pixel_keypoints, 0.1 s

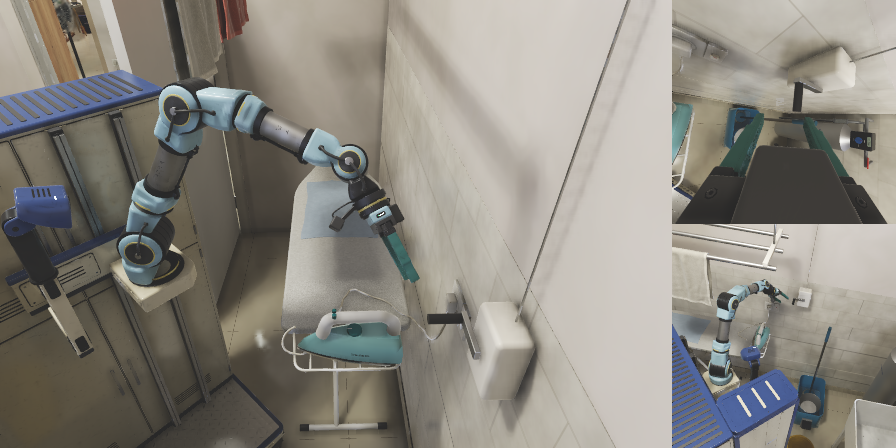R 142 98 841, 47 88 -4, 3 -6 -100, 58. Camera 1846, -1 -81 -59

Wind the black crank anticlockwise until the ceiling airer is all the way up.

R551500486578581480587582478
